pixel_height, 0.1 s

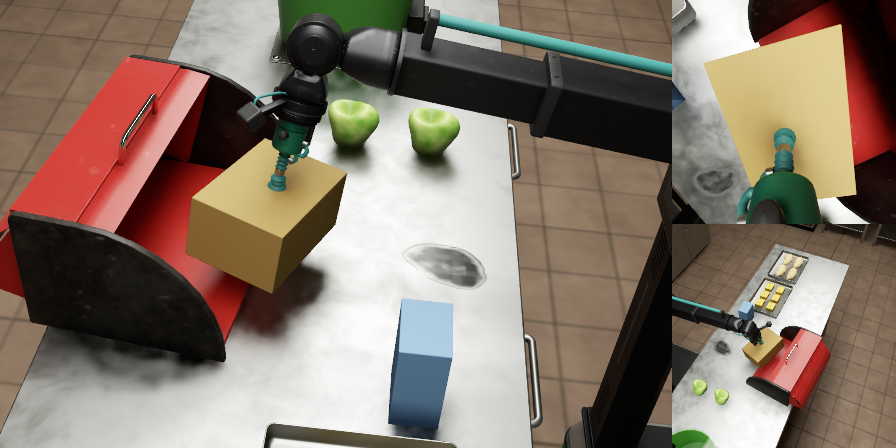R -34 763 956, -22 93 -28, -89 -8 44, 0. Camera 911, 4 65 76, 100 -6 0

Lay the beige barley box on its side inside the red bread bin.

R262186143508485494500
